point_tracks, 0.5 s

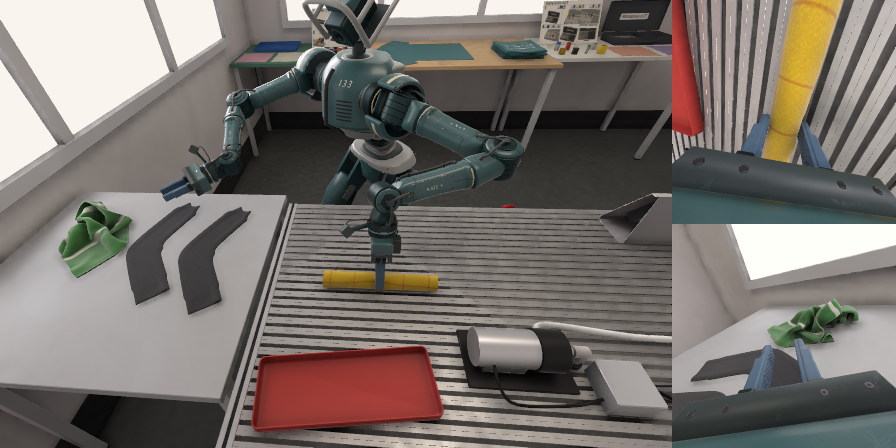R -506 -90 942, -82 50 -29, -56 -53 64, 30. L 107 134 777, 1 93 38, 10 -38 92, 39. Base. Camera 646, -4 -75 -66
0: (203.3, 174.6, 0.978)
1: (167.4, 196.8, 0.926)
2: (163.9, 188.9, 0.958)
10: (380.7, 232.8, 0.731)
11: (378.0, 271.1, 0.804)
12: (378.6, 284.1, 0.749)
base: (0.000, 0.000, 0.000)

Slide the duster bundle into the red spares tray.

10: (381.1, 217.6, 0.691)
11: (378.3, 260.1, 0.761)
12: (378.8, 271.3, 0.712)
